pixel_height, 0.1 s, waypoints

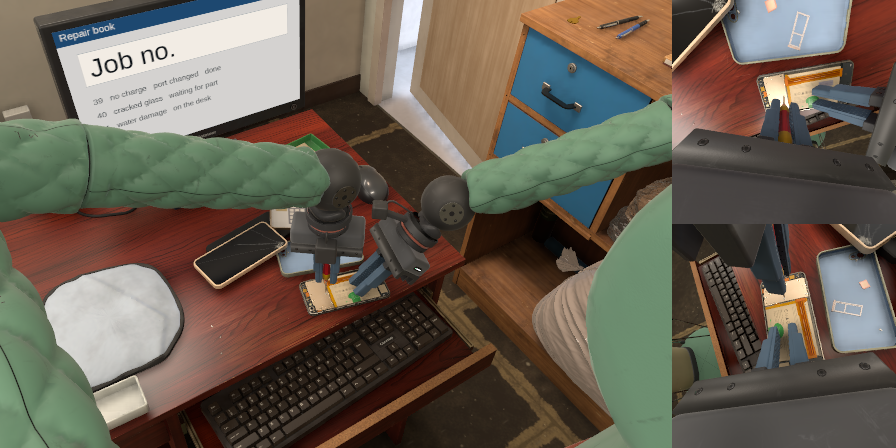R 73 803 650, -64 74 -22, -33 0 95, 13. L 15 766 639, 0 100 0, 100 0 -7, 13. Base. Camera 824, 3 71 70, 100 -4 0

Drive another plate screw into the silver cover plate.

R359286016500498499501 L325273059500468500487 B500500500
